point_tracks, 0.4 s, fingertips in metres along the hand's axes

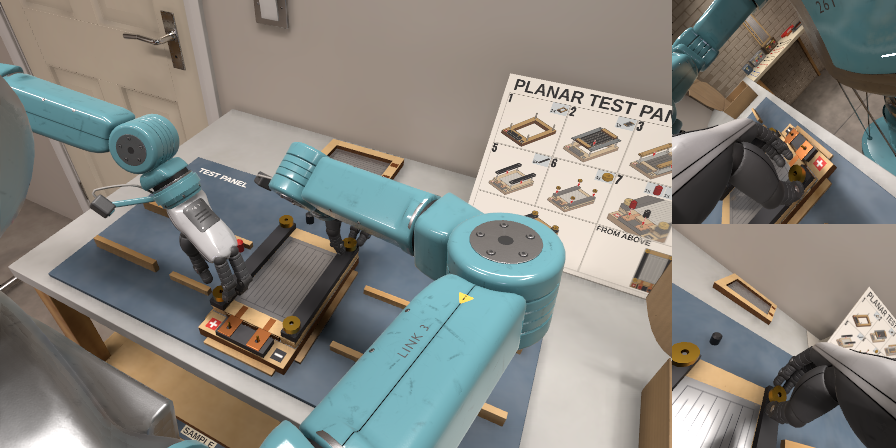R 22 30 784, 0 74 67, 71 -47 53, 22, tips 15 29 125, 24 65 126, 6 65 126. L -173 87 695, 0 74 67, -82 -38 42, 32, tips 16 -24 124, 24 -71 126, 6 -70 125. Base. Camera 614, 0 -74 -67
0: (349.8, 183.0, 0.704)
1: (339.2, 247.0, 0.773)
2: (356.5, 234.8, 0.795)
3 thumb: (0.015, 0.029, 0.125)
4 index: (0.024, 0.065, 0.126)
5 middle: (0.006, 0.065, 0.126)
10: (202.8, 221.4, 0.615)
11: (205.3, 274.4, 0.706)
12: (230.7, 289.7, 0.685)
13 thumb: (0.016, -0.024, 0.124)
14 index: (0.024, -0.071, 0.126)
15 middle: (0.006, -0.070, 0.125)
base: (0.000, 0.000, 0.000)

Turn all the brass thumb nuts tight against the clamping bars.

0: (350.2, 183.4, 0.704)
1: (342.6, 243.6, 0.780)
2: (353.8, 238.5, 0.789)
3 thumb: (0.017, 0.048, 0.119)
4 index: (0.022, 0.056, 0.123)
5 middle: (0.006, 0.056, 0.122)
10: (202.7, 221.2, 0.614)
11: (201.8, 278.4, 0.699)
12: (234.0, 285.9, 0.689)
15 middle: (0.006, -0.071, 0.125)
